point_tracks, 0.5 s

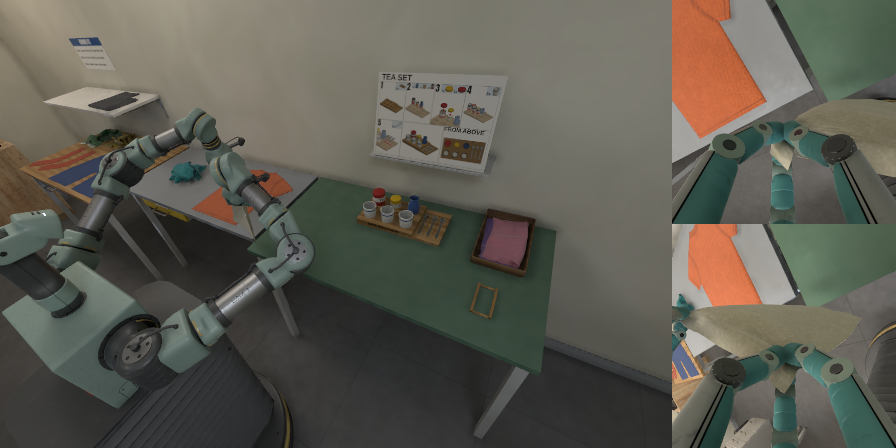R -310 -77 1001, -15 27 95, -7 96 -28, 0, tips 0 -6 148, 7 3 149, -8 6 149. L -397 -188 1140, 12 53 84, 85 38 -36, 0, tips 0 6 149, 5 -3 147, -8 -7 148. Base. Camera 892, -13 -74 -66
0: (235.8, 186.2, 0.887)
1: (242.4, 197.2, 1.004)
2: (241.4, 202.8, 0.999)
3: (0.000, -0.006, 0.148)
4: (0.007, 0.003, 0.149)
5: (-0.008, 0.006, 0.149)
10: (216.0, 150.2, 1.039)
11: (232.1, 174.3, 1.136)
12: (228.3, 172.6, 1.143)
13: (0.000, 0.006, 0.149)
14: (0.005, -0.003, 0.147)
15: (-0.008, -0.007, 0.148)
base: (0.000, 0.000, 0.000)

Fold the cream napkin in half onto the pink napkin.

0: (233.9, 185.3, 0.884)
1: (240.8, 195.4, 1.003)
2: (239.3, 203.6, 0.994)
3: (0.000, 0.009, 0.140)
4: (-0.012, -0.007, 0.136)
5: (0.012, -0.008, 0.136)
10: (216.1, 149.7, 1.037)
11: (232.3, 173.9, 1.134)
12: (227.4, 171.4, 1.143)
13: (0.000, -0.010, 0.140)
14: (-0.010, 0.006, 0.137)
15: (0.010, 0.006, 0.136)
